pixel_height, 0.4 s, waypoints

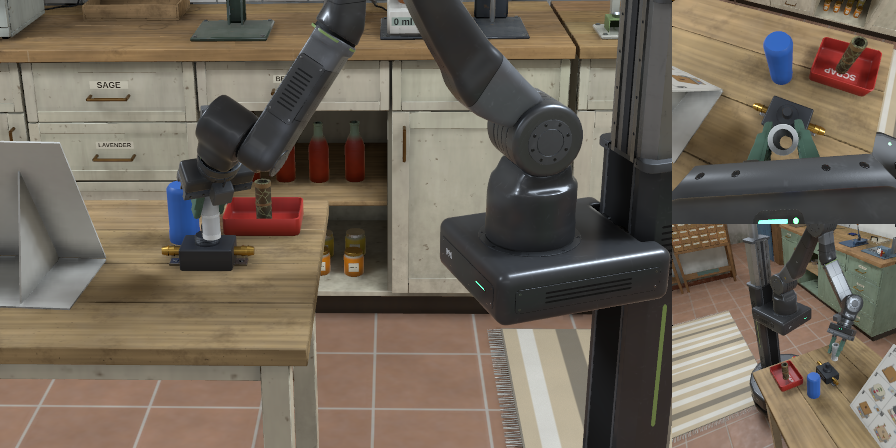R -223 681 1714, -23 80 56, 92 -1 40, 28. Camera 798, -1 38 92, 100 2 0

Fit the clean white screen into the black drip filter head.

R201190137500468500498
